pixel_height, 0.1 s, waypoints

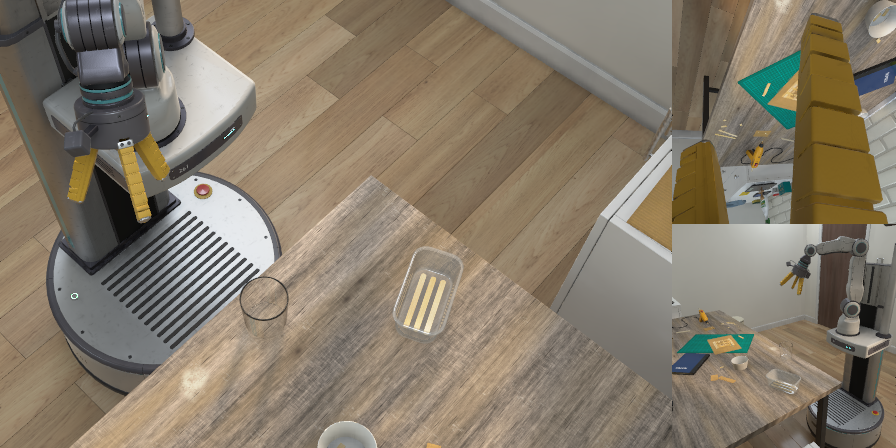R -243 979 647, 8 89 -45, 100 -9 0, 101. Camera 1352, 3 85 53, 100 -4 0

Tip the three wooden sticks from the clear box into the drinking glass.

R130208353
